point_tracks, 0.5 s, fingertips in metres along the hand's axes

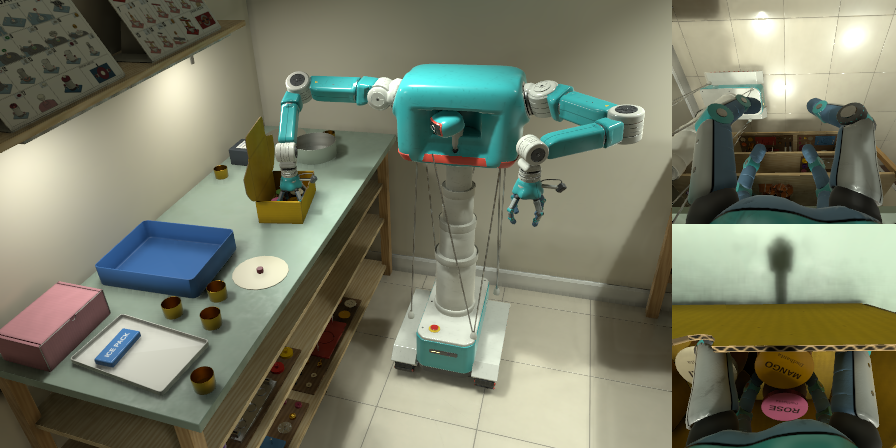R -156 -71 2165, 9 85 52, -81 36 -45, 67, tips 0 -40 123, 40 0 123, 0 40 123, -39 0 123. L 556 -22 1707, 8 85 52, 39 45 -80, 68, tips 0 41 123, 41 0 123, 0 -40 123, -40 0 123. Base. Camera 1084, -8 -85 -52
0: (288.9, 175.0, 2.103)
1: (302.8, 199.8, 2.185)
2: (283.1, 207.9, 2.146)
3 thumb: (0.000, -0.040, 0.123)
4 index: (0.040, 0.000, 0.123)
5 middle: (0.000, 0.040, 0.123)
6 ring: (-0.039, 0.000, 0.123)
10: (528.1, 179.2, 1.644)
11: (534.5, 222.3, 1.672)
12: (514.8, 208.9, 1.742)
13 thumb: (0.000, 0.041, 0.123)
14 index: (0.041, 0.000, 0.123)
15 middle: (0.000, -0.040, 0.123)
16 ring: (-0.040, 0.000, 0.123)
base: (0.000, 0.000, 0.000)

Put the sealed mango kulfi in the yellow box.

0: (288.0, 166.2, 2.085)
1: (302.5, 191.4, 2.168)
2: (281.6, 199.7, 2.126)
3 thumb: (0.000, -0.044, 0.122)
4 index: (0.041, 0.000, 0.123)
5 middle: (0.000, 0.041, 0.123)
6 ring: (-0.040, 0.000, 0.123)
10: (528.2, 179.2, 1.644)
11: (534.6, 222.3, 1.672)
12: (514.9, 208.9, 1.742)
14 index: (0.042, 0.000, 0.122)
15 middle: (0.000, -0.041, 0.123)
16 ring: (-0.041, 0.000, 0.123)
